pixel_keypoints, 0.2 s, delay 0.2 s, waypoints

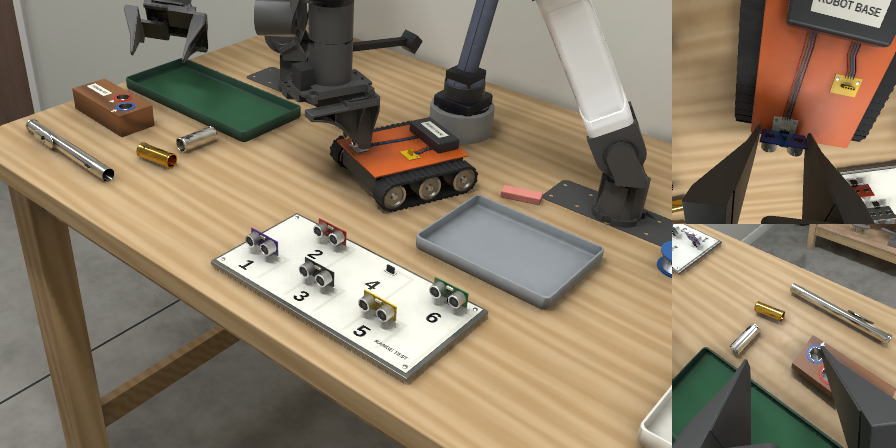R -271 -264 1291, -11 95 -28, -99 -14 -8, 75. L 30 -125 1169, -2 84 54, 44 49 -75, 48. Camera 603, 2 -84 -54

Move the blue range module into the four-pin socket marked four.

L524240501530375504512352496
